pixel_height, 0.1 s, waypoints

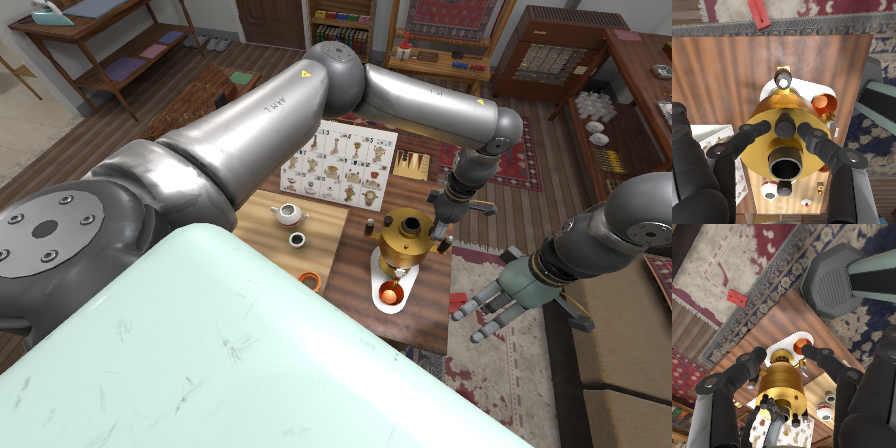R 323 533 157, -1 100 0, -82 -1 -57, 40, tips 0 -30 145, 23 103 129, 0 28 147, -23 102 129. L 263 606 365, 0 100 0, -35 0 -94, 30, tips 0 25 145, 23 -102 129, 0 -23 147, -23 -101 131. Base. Head 35 58. Camera 874, 0 85 53, 100 0 0

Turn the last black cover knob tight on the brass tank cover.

R497297341500500500501t500500500i500499500m500500500r500500500 L435227268500502500490t500495500i500499500m500505500r500498498 B500500500 E499500
